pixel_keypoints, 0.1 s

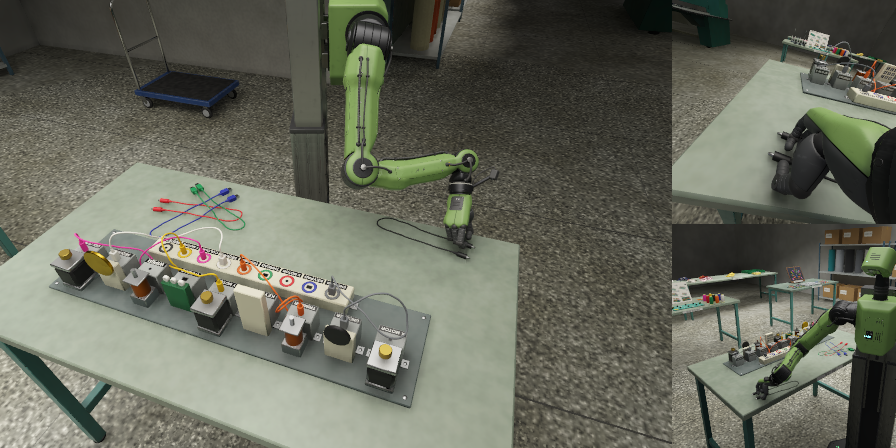R 358 55 1131, 28 85 45, -52 53 -67, 8, tips 18 31 106, 18 64 106, 7 43 73, -10 40 65. Base. Camera 796, -1 -75 -66

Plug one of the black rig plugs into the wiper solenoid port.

R623476504630526508626538503t500497502i500502502m500500501r500500501 B500500500
